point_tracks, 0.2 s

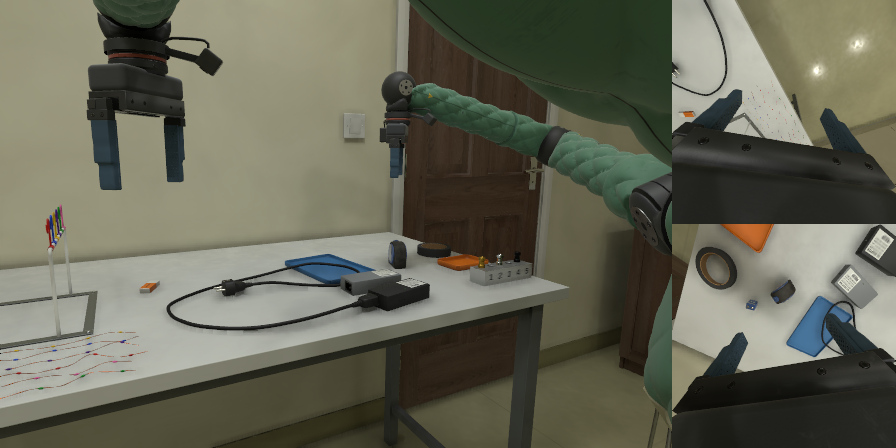R 159 -137 1142, 0 99 17, -23 17 -96, 110. L -231 -59 530, 0 99 17, -23 16 -96, 110. Camera 314, 0 -99 -17
0: (396.9, 124.1, 1.122)
1: (397.8, 169.8, 1.204)
2: (393.2, 172.3, 1.080)
10: (138.0, 71.8, 0.510)
11: (106.2, 178.3, 0.468)
12: (176.1, 172.0, 0.592)

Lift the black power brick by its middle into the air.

0: (396.9, 124.1, 1.122)
1: (397.3, 170.0, 1.190)
2: (393.8, 172.0, 1.094)
10: (138.2, 72.2, 0.510)
11: (119.5, 177.4, 0.487)
12: (167.4, 173.0, 0.574)
